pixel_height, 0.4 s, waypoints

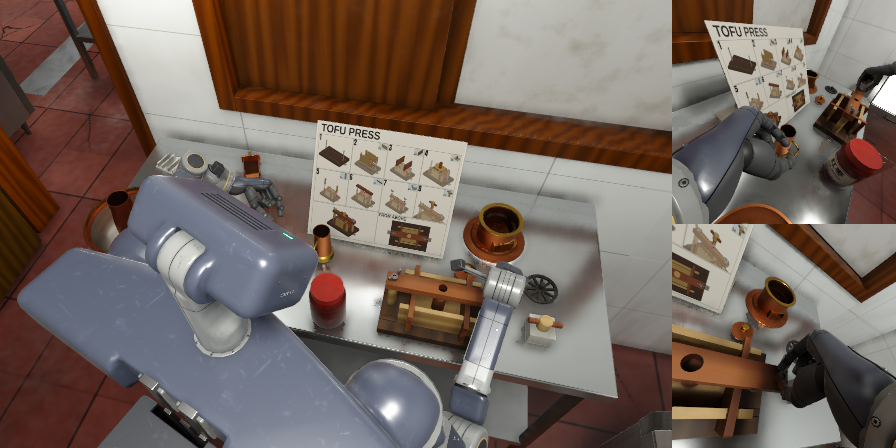R 360 1026 582, 1 100 1, 54 -1 84, 8, tips 0 29 123, 17 61 126, 7 44 74, -10 40 66, -21 39 59. L -175 978 792, 49 65 -58, -76 0 -65, 5, tips 15 -32 125, 16 -61 125, 6 -44 74, -10 -40 66, -22 -39 60. Base. Camera 1179, -1 79 61, 100 2 0

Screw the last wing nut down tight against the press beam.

R494293152499437501492t537515496i494501499m500500500r500500499l500500500 L274214202500500500500t500500500i499500500m500500500r500500500l500500500 B500500500
